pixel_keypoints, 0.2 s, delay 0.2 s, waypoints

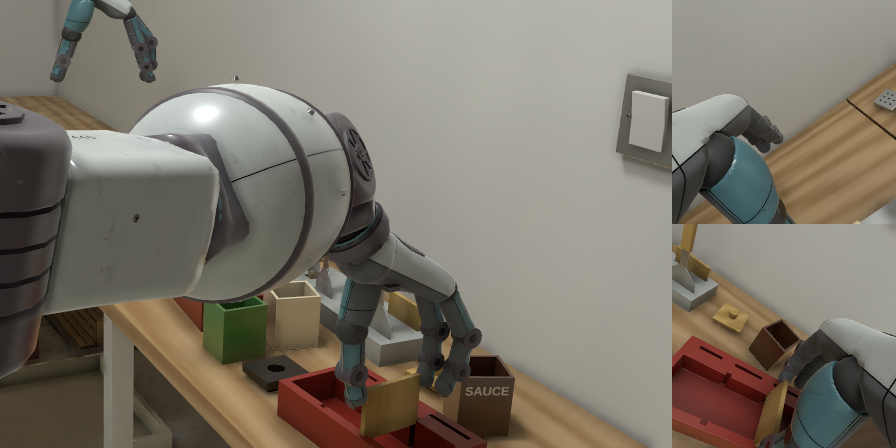R 58 152 980, -5 96 28, 85 -10 51, 68, tips 23 16 154, 30 101 155, 6 107 155. L -370 -243 1605, -7 96 29, -90 7 -43, 119, tips 21 14 152, 30 -130 154, 6 -130 154. Base. Camera 516, 7 -96 -29

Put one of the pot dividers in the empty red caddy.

R566565503526749506587729499t501507500i500493500m500500500 L269158500 B500500500
